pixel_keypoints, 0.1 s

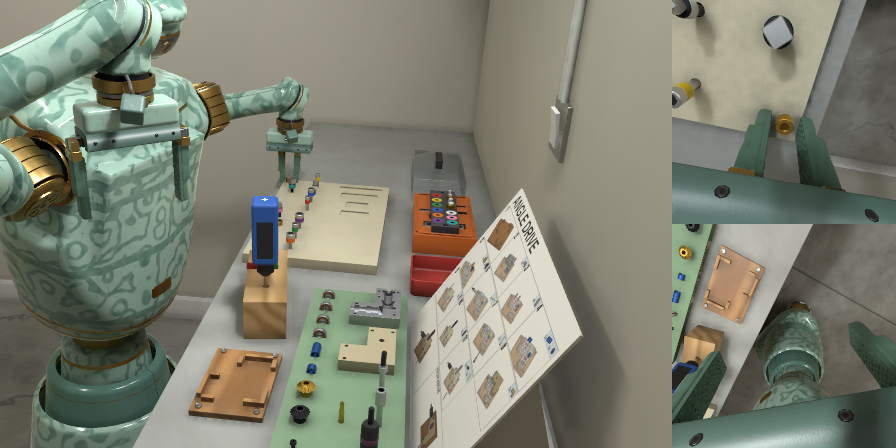R -247 -31 839, -3 92 40, -83 20 -53, 110. L -119 -120 1739, -4 91 41, -99 -9 8, 24. Base. Camera 631, 4 -91 -40

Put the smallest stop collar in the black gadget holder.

R291317500 L453361500449429499457430500 B500500500
